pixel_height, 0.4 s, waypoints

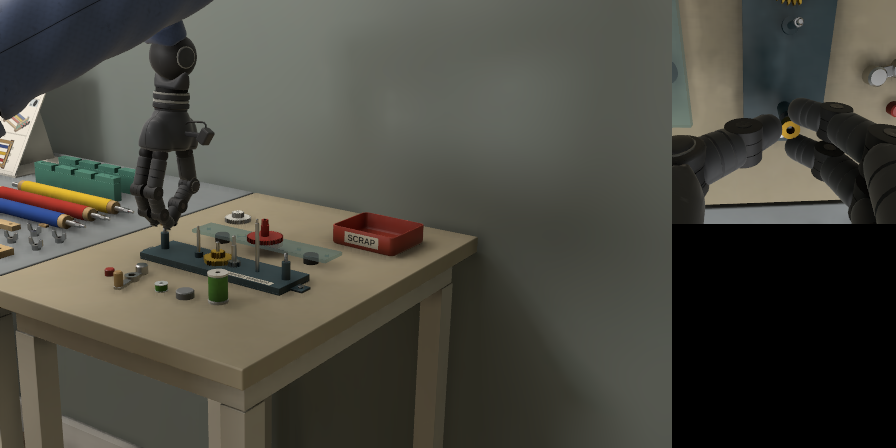R -275 437 1487, -5 99 -9, -55 -11 -83, 3, tips 0 -13 175, 15 12 177, -15 12 177. Base. Camera 506, 1 29 96, 100 -2 0

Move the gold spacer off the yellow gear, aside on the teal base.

R166216065500500500497t500501499i500499499m500499500 B500500500
